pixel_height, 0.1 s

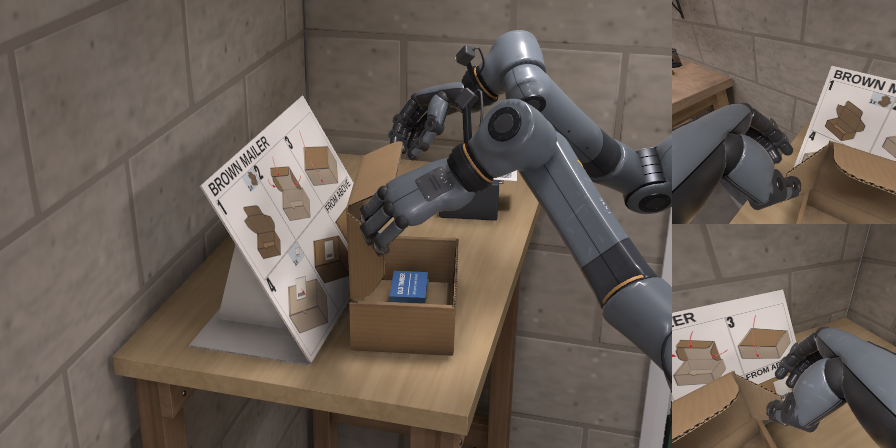R 102 546 1472, -53 79 -31, -49 2 87, 26, tips 17 25 124, 25 68 124, 6 68 125, -15 69 121. L 58 550 1187, -31 79 53, 85 -3 53, 27, tips 17 -25 123, 25 -68 124, 6 -69 124, -15 -69 121. Base. Camera 773, -1 42 91, 100 2 0

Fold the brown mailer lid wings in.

R394159205498504504494t500504500i500497500m500496500r500496500 L374231205505489498495t500496500i500503500m500504500r500504500 B500500500
